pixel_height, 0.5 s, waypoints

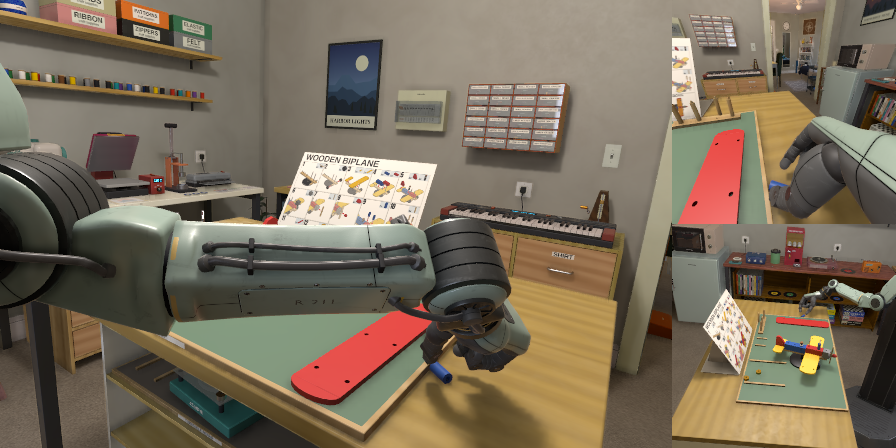R 168 287 527, -22 82 53, 92 0 38, 16, tips 19 32 148, 20 81 150, 8 52 89, -13 48 80. Base. Camera 332, 1 22 98, 100 -5 0

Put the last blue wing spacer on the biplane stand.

R445362027502503501497t500501500i500497500m500500500r500501500 B500500500
